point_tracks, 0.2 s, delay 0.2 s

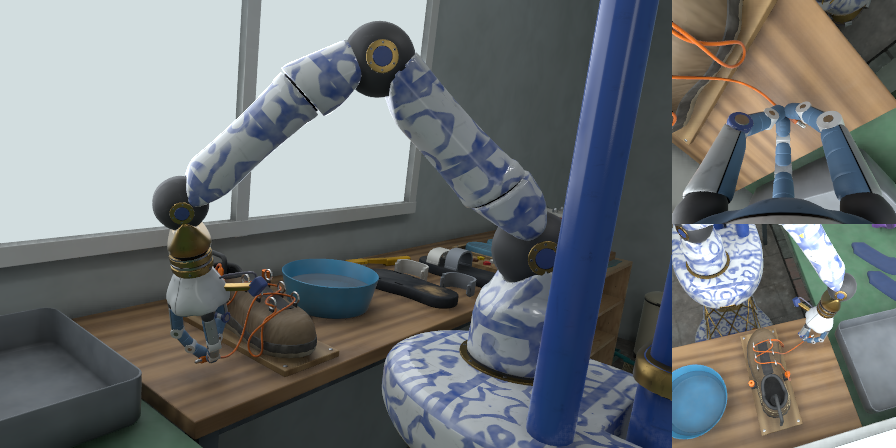R -197 196 882, 5 89 45, -51 41 -75, 1, tips 0 -6 146, 9 4 146, -9 4 146. Base. Camera 431, 9 -97 -20
0: (195.5, 284.2, 0.828)
1: (212.3, 345.7, 0.890)
2: (203.2, 353.5, 0.874)
3: (0.000, -0.006, 0.146)
4: (0.009, 0.004, 0.146)
5: (-0.009, 0.004, 0.146)
base: (0.000, 0.000, 0.000)

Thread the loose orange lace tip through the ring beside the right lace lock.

0: (214.4, 252.0, 0.862)
1: (220.3, 323.7, 0.898)
2: (207.2, 325.3, 0.890)
3: (0.000, -0.002, 0.144)
4: (0.002, 0.001, 0.142)
5: (-0.002, 0.001, 0.142)
